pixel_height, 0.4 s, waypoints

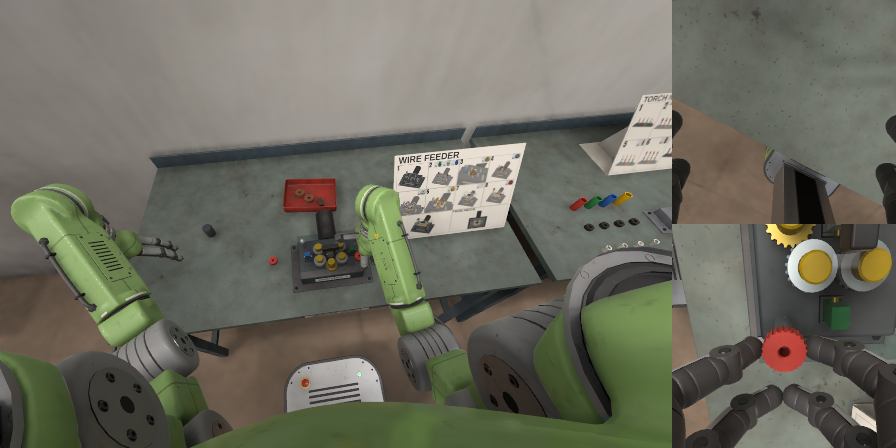R 88 705 331, 0 100 1, -13 -1 99, 25, tips 19 -20 146, 18 21 146, -18 6 147, -18 -9 146. L -472 619 255, 0 100 0, 80 0 61, 126, tips 18 74 147, 18 -74 147, -18 -74 147, -18 74 147. Base. Head -8 58. Camera 830, 0 85 53, 100 0 0

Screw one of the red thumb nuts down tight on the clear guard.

R364252124499435500516t500492501i500507500m500519500r500484500 L145268211 B500500500 E499499
